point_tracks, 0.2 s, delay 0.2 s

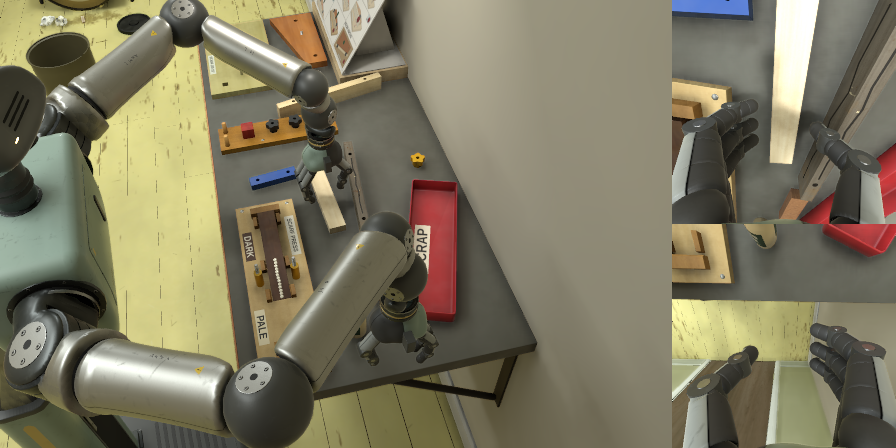R 103 222 1082, 4 64 77, 95 -26 17, 60, tips 0 -39 145, 23 38 147, 0 38 147, -23 38 147. L -27 -88 1489, 4 65 76, 96 -25 16, 59, tips 0 39 145, 23 -37 147, 0 -38 147, -23 -38 147. Base. Camera 1132, -5 -65 -76
0: (397.0, 314.7, 0.990)
1: (372.8, 357.4, 1.076)
2: (415.6, 344.0, 1.089)
3: (0.000, -0.039, 0.145)
4: (0.023, 0.038, 0.147)
5: (0.000, 0.038, 0.147)
6: (-0.023, 0.038, 0.147)
10: (321.0, 149.6, 1.398)
11: (339.4, 182.5, 1.496)
12: (307.9, 190.3, 1.483)
13: (0.000, 0.039, 0.145)
14: (0.023, -0.037, 0.147)
15: (0.000, -0.038, 0.147)
16: (-0.023, -0.038, 0.147)
base: (0.000, 0.000, 0.000)

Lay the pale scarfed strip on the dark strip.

0: (396.9, 314.4, 0.990)
1: (372.4, 357.2, 1.076)
2: (415.7, 343.7, 1.089)
3: (0.000, -0.040, 0.145)
10: (321.4, 153.1, 1.407)
11: (339.7, 185.3, 1.505)
12: (309.1, 193.0, 1.494)
13: (0.000, 0.038, 0.145)
14: (0.023, -0.036, 0.147)
15: (0.000, -0.037, 0.147)
16: (-0.023, -0.037, 0.147)
